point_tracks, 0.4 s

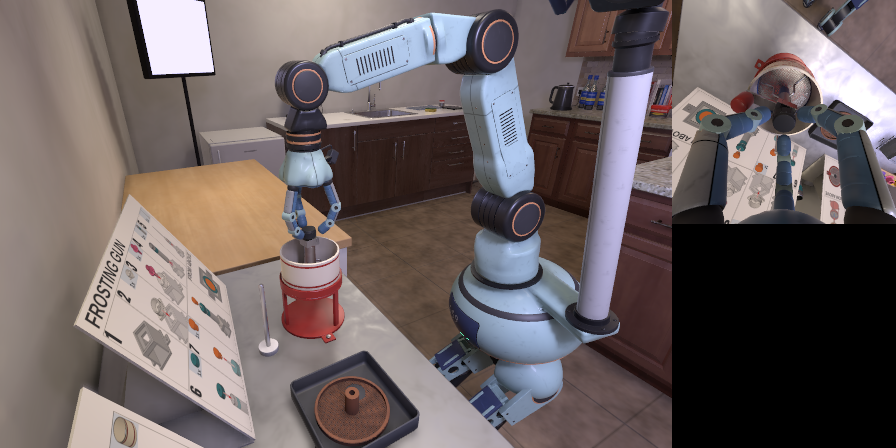R -53 5 671, 1 91 42, 48 36 -80, 36, tips 0 -26 146, 22 13 146, -23 13 146. Base. Camera 498, -2 -91 -42
0: (304.1, 163.8, 0.621)
1: (301.3, 220.1, 0.694)
2: (313.5, 231.0, 0.649)
3: (0.000, -0.026, 0.146)
4: (0.022, 0.013, 0.146)
5: (-0.023, 0.013, 0.146)
base: (0.000, 0.000, 0.000)

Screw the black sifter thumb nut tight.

0: (303.7, 164.4, 0.622)
1: (292.9, 225.1, 0.676)
2: (321.7, 226.6, 0.668)
3: (0.000, -0.025, 0.146)
5: (-0.023, 0.014, 0.146)
